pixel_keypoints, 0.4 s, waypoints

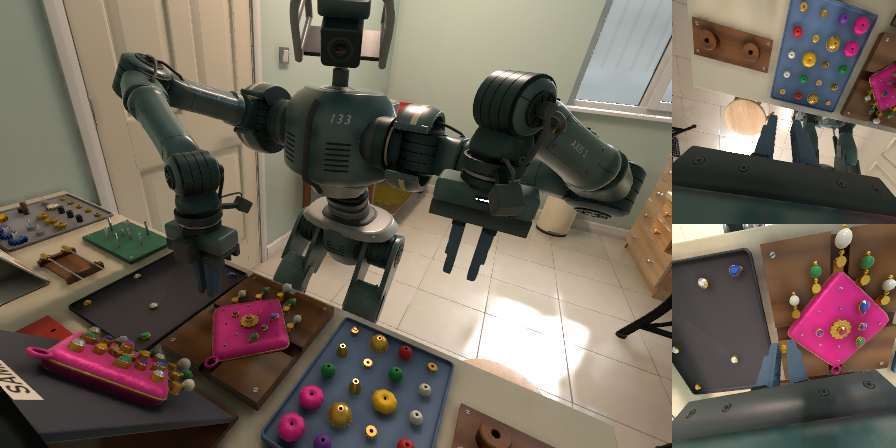R -224 110 572, -8 88 46, 91 25 -32, 11. L 169 57 438, -8 88 47, -89 -28 37, 20. Base. Camera 451, 7 -88 -46

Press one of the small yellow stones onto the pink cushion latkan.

R390543408390635413401640419 L650437500609554500639569500 B500500500
